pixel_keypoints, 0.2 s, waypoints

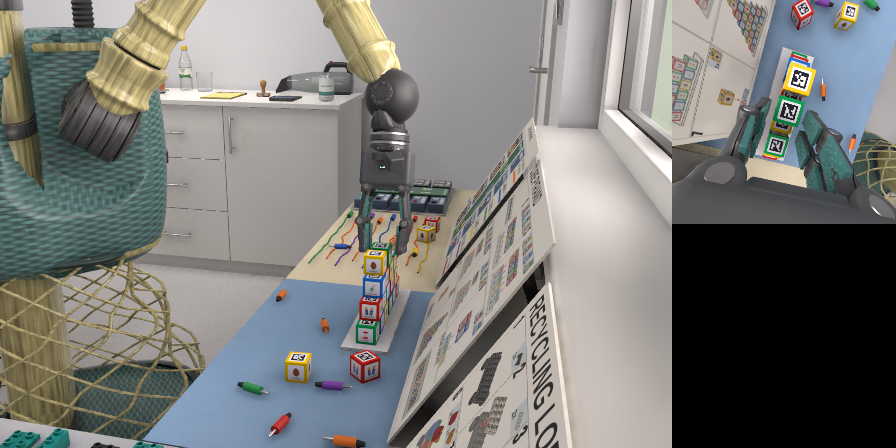R 76 28 1069, -6 100 4, -97 -6 24, 44. Base. Camera 1168, 0 -96 -29

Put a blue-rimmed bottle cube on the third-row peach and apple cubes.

R551395495 B500500500
